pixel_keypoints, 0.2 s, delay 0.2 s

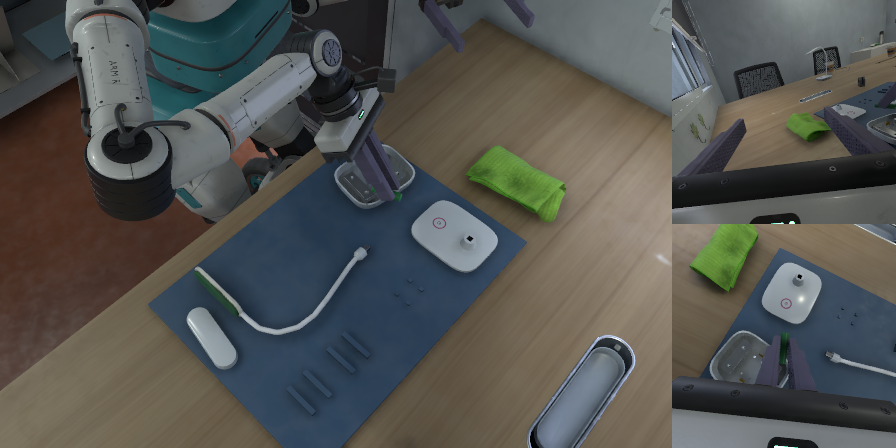R 85 -58 928, 45 66 61, -41 75 -51, 13. L 277 -341 1006, 39 80 -45, -92 37 -15, 128. Base. Camera 802, 0 -56 -83

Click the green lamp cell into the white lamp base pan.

R520312552545405531536413541 L622150500 B500500500
